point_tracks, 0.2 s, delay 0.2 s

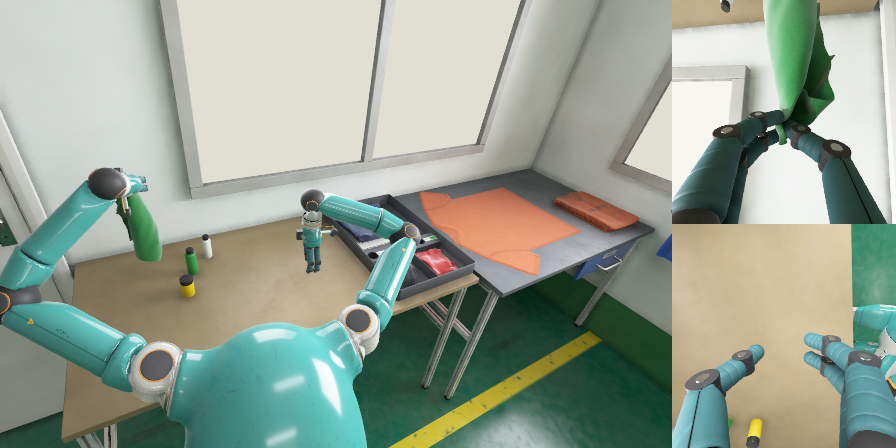R -86 127 1165, -8 84 54, 30 54 -79, 44, tips 0 -31 145, 12 30 147, -12 30 146. L -582 -109 1011, -32 -9 94, -94 11 -31, 0, tips 0 5 146, 12 -8 146, -12 -7 147. Base. Camera 1727, 8 -83 -55
0: (310.2, 231.6, 1.100)
1: (306.4, 255.9, 1.190)
2: (311.0, 268.1, 1.140)
3: (0.000, -0.031, 0.145)
4: (0.012, 0.030, 0.147)
5: (-0.012, 0.030, 0.146)
10: (119.4, 183.8, 0.898)
11: (125.8, 184.8, 1.008)
12: (133.7, 184.2, 1.014)
13: (0.000, 0.005, 0.146)
14: (0.012, -0.008, 0.146)
15: (-0.012, -0.007, 0.147)
base: (0.000, 0.000, 0.000)

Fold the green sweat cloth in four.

0: (310.4, 231.6, 1.100)
1: (306.5, 255.9, 1.190)
2: (311.1, 268.1, 1.140)
5: (-0.012, 0.030, 0.147)
10: (119.6, 183.8, 0.898)
11: (125.9, 184.8, 1.008)
12: (133.8, 184.2, 1.015)
13: (0.000, -0.021, 0.131)
14: (0.012, 0.009, 0.138)
15: (-0.012, 0.014, 0.137)
base: (-0.003, -0.066, 0.044)
